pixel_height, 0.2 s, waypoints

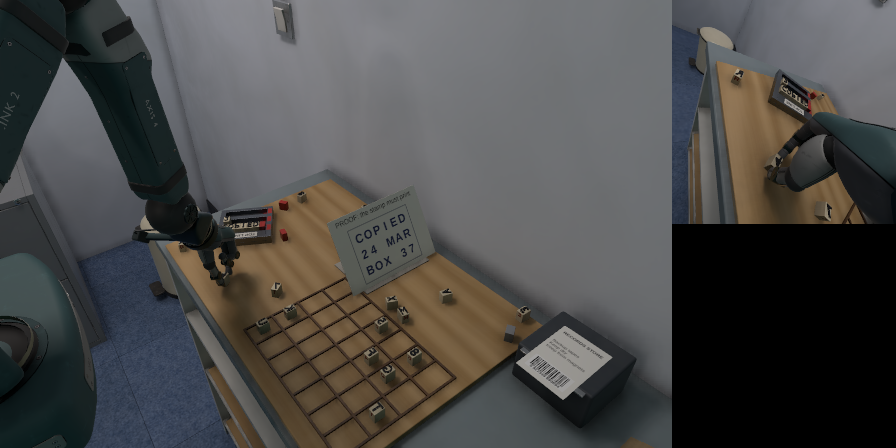R -259 617 713, 1 100 -9, 30 8 95, 7, tips 16 32 124, 15 64 126, 7 44 72. Base. Camera 655, -4 58 81, 100 6 0

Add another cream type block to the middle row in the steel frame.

R226274036497453470497t500501500i500499500m500500500 B500500500
